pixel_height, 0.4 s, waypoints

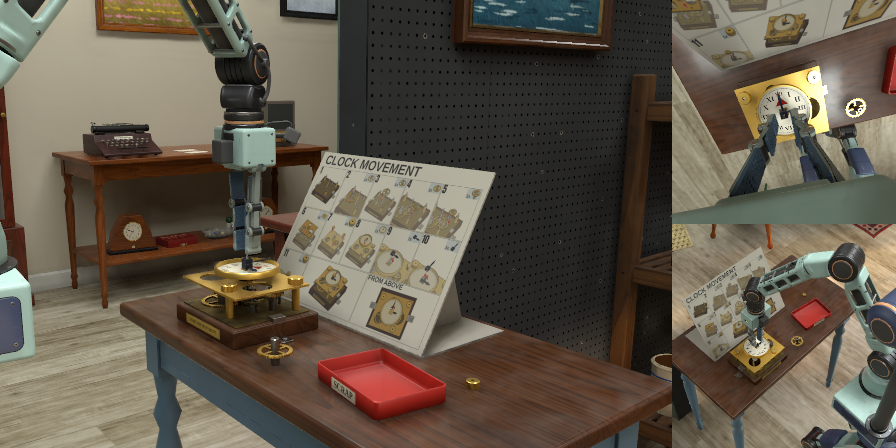R -145 249 1146, 0 100 1, 62 0 -78, 24. Base. Camera 395, 0 19 98, 100 -1 0

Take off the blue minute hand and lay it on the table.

R245249127 B500500500
